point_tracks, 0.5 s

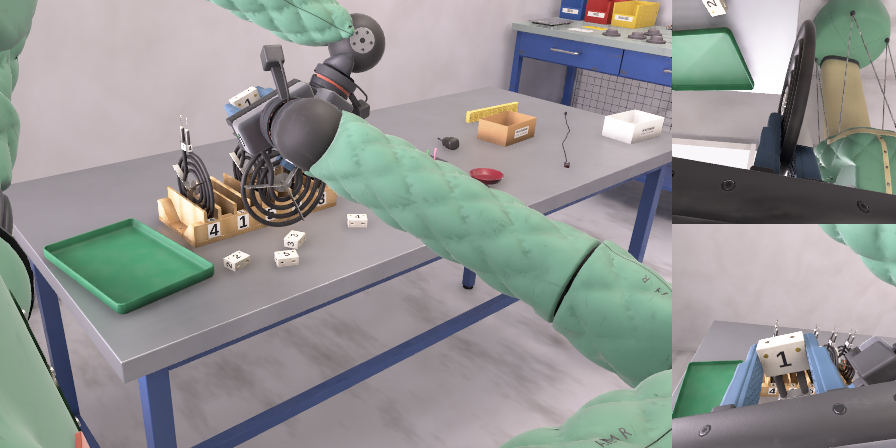R -128 -174 930, -49 -33 81, 80 -54 26, 39. L -76 -99 1003, -52 85 4, 48 33 -81, 8. Camera 590, 2 -90 -43
0: (281.0, 119.3, 0.833)
1: (228.6, 112.5, 0.923)
2: (263.1, 92.0, 0.938)
10: (326.0, 92.0, 0.998)
11: (289.8, 161.2, 0.992)
12: (282.2, 156.6, 1.014)

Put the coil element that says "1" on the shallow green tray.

0: (282.1, 118.8, 0.834)
1: (233.2, 111.2, 0.926)
2: (261.9, 94.1, 0.938)
10: (326.4, 89.5, 0.996)
11: (288.3, 157.7, 0.992)
12: (282.8, 154.4, 1.008)
